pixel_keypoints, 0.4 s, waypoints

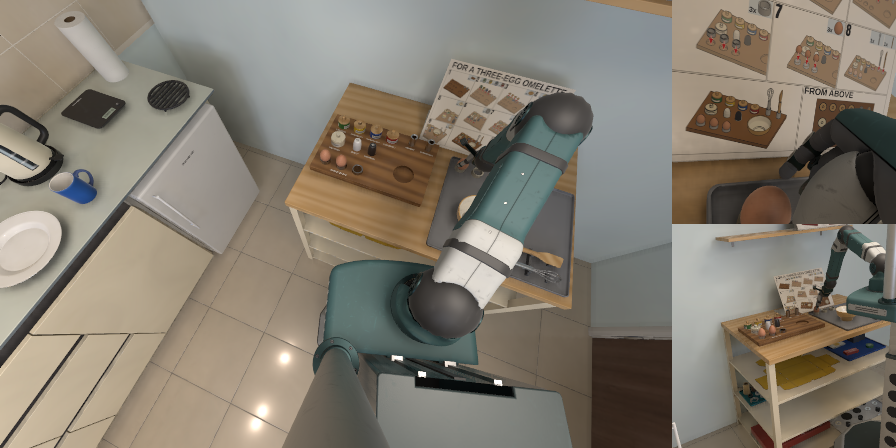R 510 -247 982, -19 7 98, 86 -47 20, 35, tips 15 12 124, 15 81 125, 6 44 74. Base. Camera 1727, 0 -39 -92

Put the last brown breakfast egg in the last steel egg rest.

R650393519622412518631405516t500500500i500500500m500500500 B500500500
